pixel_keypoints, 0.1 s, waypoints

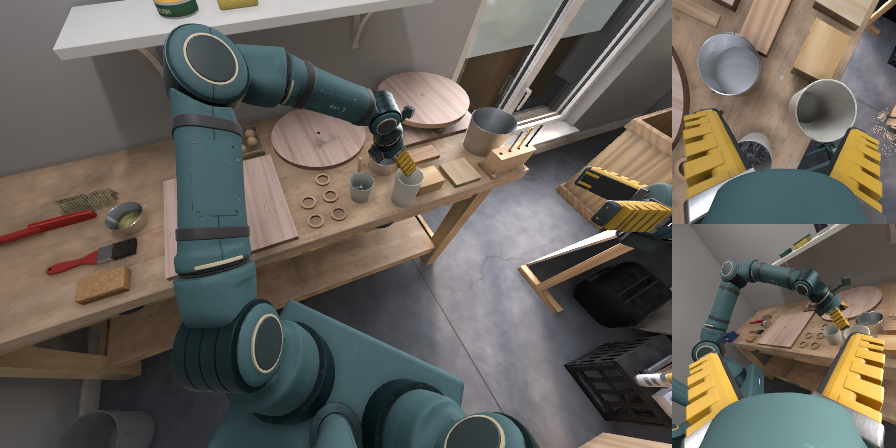R 371 -48 374, -86 -38 33, 49 -50 72, 87. L 163 -183 720, 34 26 90, 61 67 -42, 87. Camera 656, 0 -54 -84

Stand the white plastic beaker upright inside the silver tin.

R854496500 L567379494586435486559398497
